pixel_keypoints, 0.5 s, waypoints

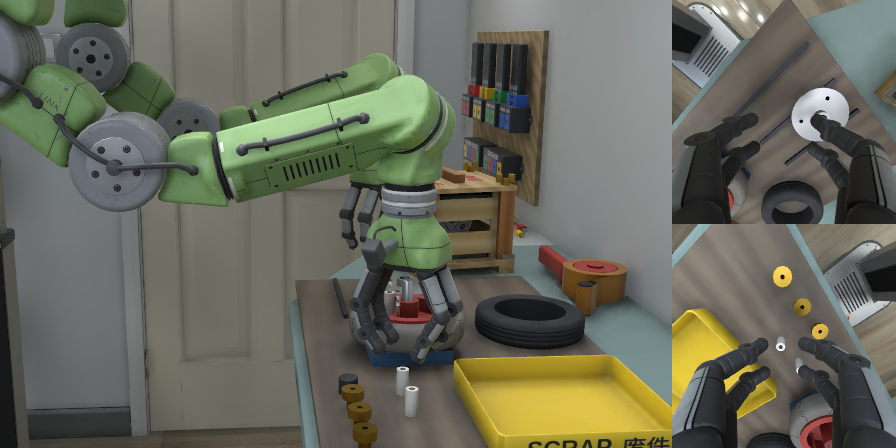R 79 133 946, -1 97 23, -87 -12 48, 33, tips 19 -25 147, 18 24 147, -18 24 146, -18 -25 146. L 66 23 1370, -1 97 23, 64 -17 75, 58, tips 18 37 147, 18 -37 147, -18 -36 146, -18 36 147. Base. Camera 442, 1 -98 -22

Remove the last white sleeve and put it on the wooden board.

R553447606556596592546578614t500500500i500500500m500500500r500500500 L540412500551514499525526502t500501500i500500500m500500500r500500500 B500500500
